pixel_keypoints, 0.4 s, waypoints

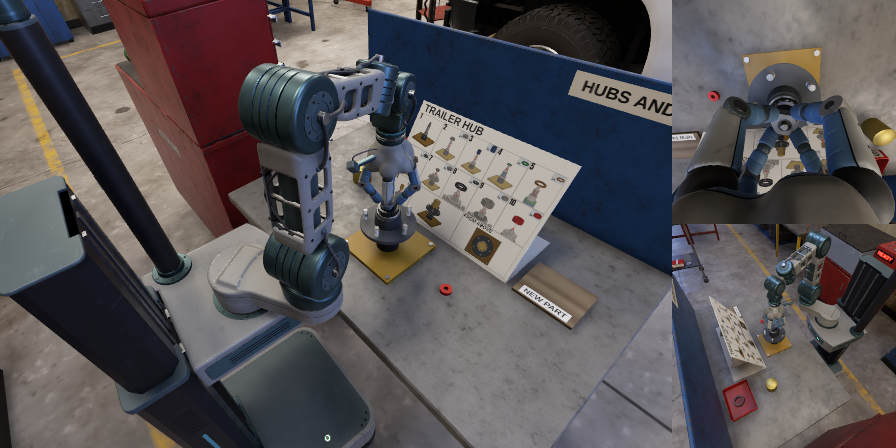R 124 -62 856, 8 71 70, 19 -70 68, 26, tips 0 -22 156, 25 0 156, 0 23 156, -24 0 156. Base. Camera 742, -8 -71 -70

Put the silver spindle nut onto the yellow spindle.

R553395501546462514557456487t500512494i473502484m500473484r527502485 B500500500
